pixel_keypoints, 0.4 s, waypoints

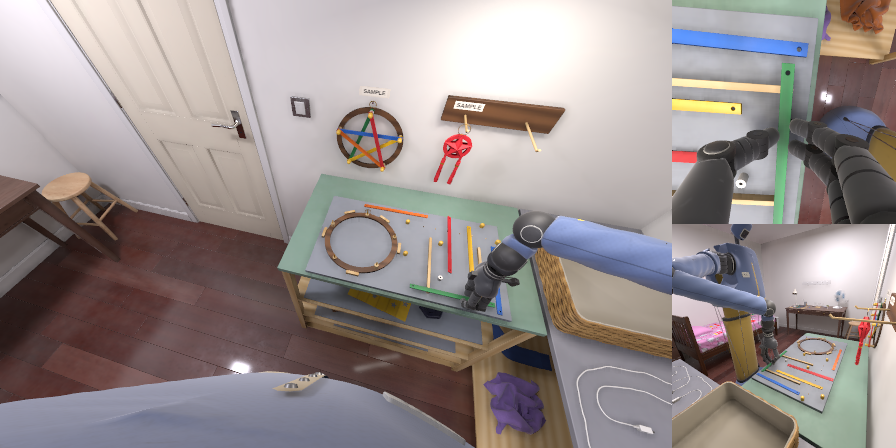R 458 251 870, 1 63 78, -26 75 -61, 11, tips 0 -17 177, 15 16 178, -15 16 178. Base. Camera 888, -1 -63 -78

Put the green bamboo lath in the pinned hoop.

R646583500631603496631611504t500505500i500496500m500496500 B500500500
